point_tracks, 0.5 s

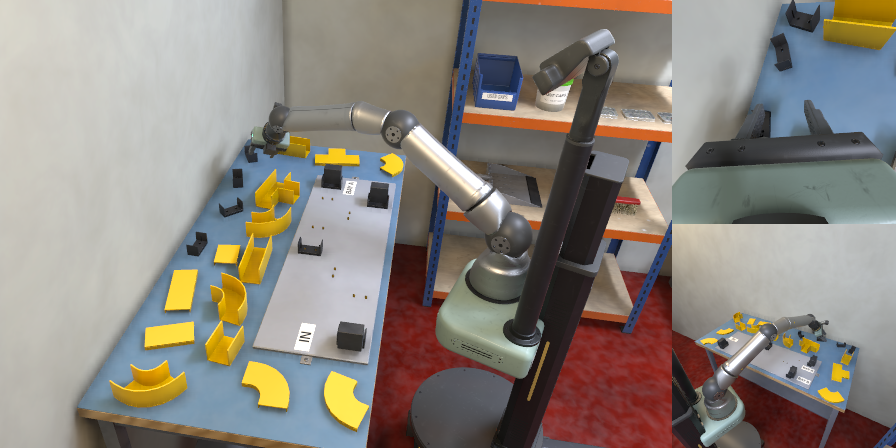R -236 -228 1848, -37 31 87, 93 11 35, 57. Base. Camera 980, 3 -82 -58
0: (271.2, 134.7, 1.743)
1: (248.9, 149.4, 1.834)
2: (272.5, 153.2, 1.862)
base: (0.000, 0.000, 0.000)

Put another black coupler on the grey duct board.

0: (267.6, 134.7, 1.844)
1: (241.6, 144.5, 1.924)
2: (261.4, 139.3, 1.965)
